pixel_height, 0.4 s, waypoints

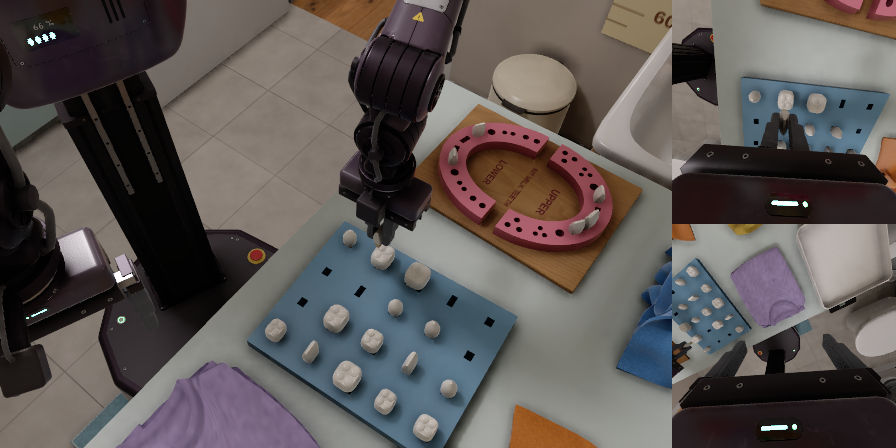R -226 500 218, 1 100 0, -87 1 -49, 110. L 56 723 486, 0 100 0, 84 0 -55, 13. Base. Camera 831, -1 82 57, 100 1 0

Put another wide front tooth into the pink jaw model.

R080346332500500500500 L434155108500492499487 B500500500
